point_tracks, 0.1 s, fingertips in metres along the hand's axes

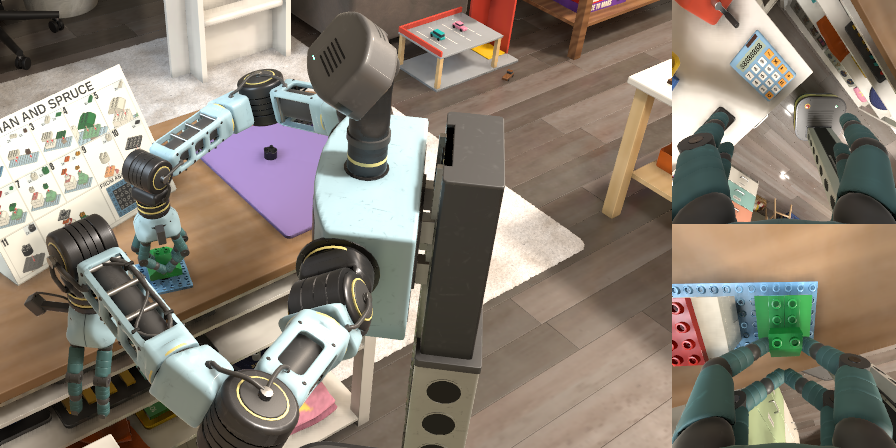R -332 75 1737, 1 76 65, 94 -23 25, 24, tips 18 -19 130, 19 22 131, -19 5 126, -19 -5 126. L -316 200 1236, -3 77 63, 14 -62 77, 112, tips 19 66 131, 19 -66 131, -19 -66 131, -19 66 131. Base. Camera 1231, 3 -78 -63
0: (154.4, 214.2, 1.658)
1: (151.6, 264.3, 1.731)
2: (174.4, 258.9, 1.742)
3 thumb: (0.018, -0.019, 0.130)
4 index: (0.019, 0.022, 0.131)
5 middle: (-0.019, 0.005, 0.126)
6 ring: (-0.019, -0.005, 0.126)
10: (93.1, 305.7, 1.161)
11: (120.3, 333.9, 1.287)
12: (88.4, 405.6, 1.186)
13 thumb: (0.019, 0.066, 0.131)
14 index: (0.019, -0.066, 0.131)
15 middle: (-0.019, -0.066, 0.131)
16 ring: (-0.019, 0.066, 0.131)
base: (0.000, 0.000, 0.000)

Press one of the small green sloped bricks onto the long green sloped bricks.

0: (155.1, 220.2, 1.667)
1: (156.2, 269.1, 1.742)
2: (171.3, 265.4, 1.749)
3 thumb: (0.018, 0.009, 0.117)
4 index: (0.019, -0.023, 0.101)
5 middle: (-0.019, -0.020, 0.108)
6 ring: (-0.019, 0.021, 0.107)
10: (92.9, 305.8, 1.161)
11: (120.1, 334.0, 1.287)
12: (88.2, 405.7, 1.186)
